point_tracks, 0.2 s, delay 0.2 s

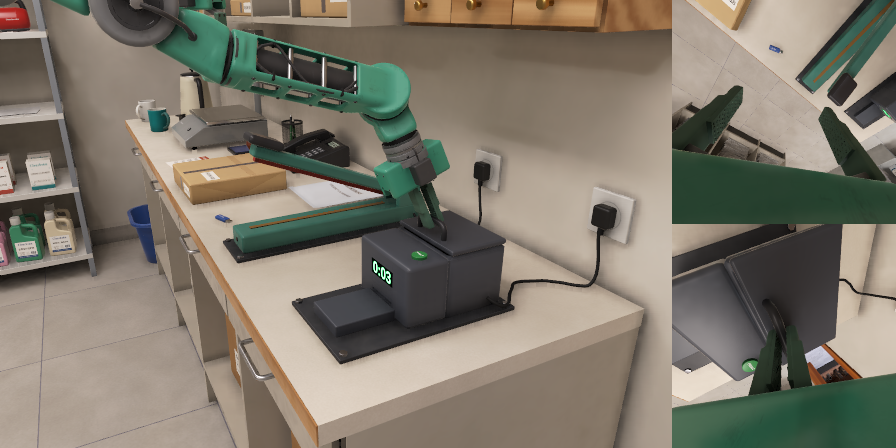R 171 4 929, 40 85 33, 84 -49 23, 9. L -282 -371 1171, 2 93 37, 77 22 -60, 104. Base. Camera 1359, -2 -93 -37
0: (409.3, 163.5, 0.889)
1: (427.4, 229.7, 0.926)
2: (441.0, 221.4, 0.932)
10: (198.2, -8.5, 1.126)
11: (223.3, 52.7, 1.134)
12: (187.3, 50.8, 1.208)
base: (0.000, 0.000, 0.000)

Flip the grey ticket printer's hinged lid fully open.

0: (413.3, 145.7, 0.883)
1: (440.4, 208.1, 0.923)
2: (449.3, 201.3, 0.926)
10: (198.2, -8.6, 1.126)
11: (223.4, 52.6, 1.134)
12: (187.3, 50.7, 1.208)
